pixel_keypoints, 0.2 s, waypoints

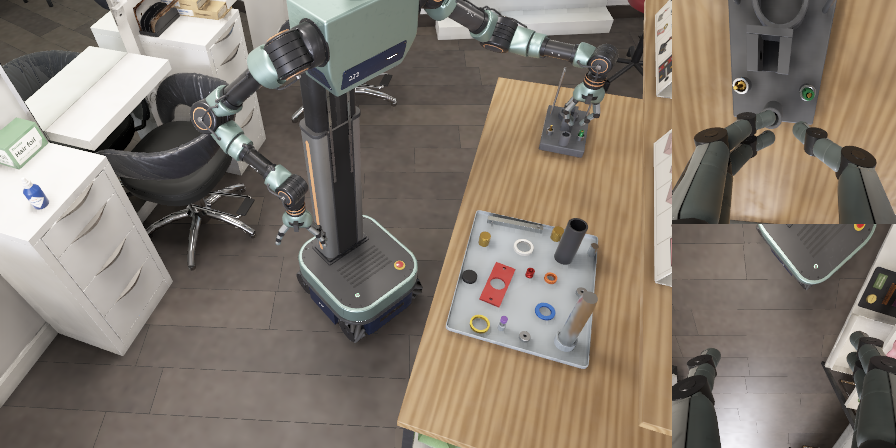R -110 54 1678, 6 64 76, 100 -1 -7, 126, tips 0 -75 146, 12 74 147, -12 74 147. L 795 -340 1736, 4 61 79, 95 23 -23, 17, tips 0 18 145, 12 -17 147, -12 -16 146. Base. Camera 2129, -6 -64 -77

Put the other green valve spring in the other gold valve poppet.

R460487500t500500500i500500500m500500500 L742293483737340484722336484t500500500i500500500m500500500 B500500500
